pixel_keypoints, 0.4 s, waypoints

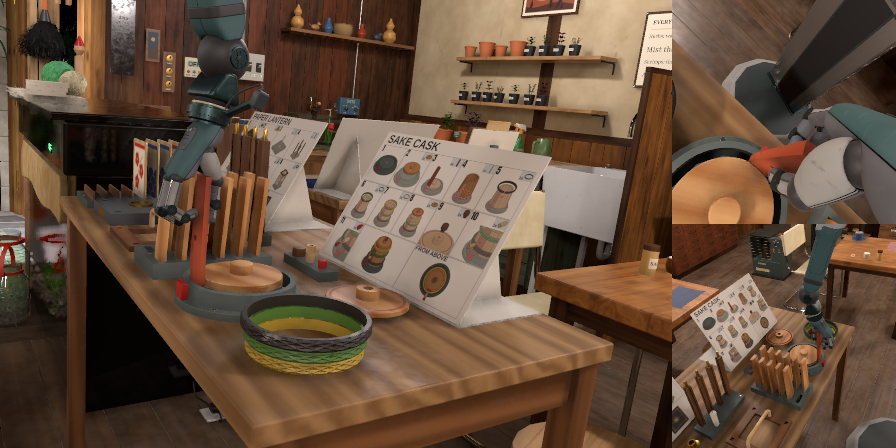R -187 -11 907, 28 88 38, -77 44 -46, 8, tips 18 51 119, 23 73 99, 4 75 106. Base. Camera 323, 9 -98 -20

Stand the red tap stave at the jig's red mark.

R346376502383481501369491503t499501500i500499500m500499500
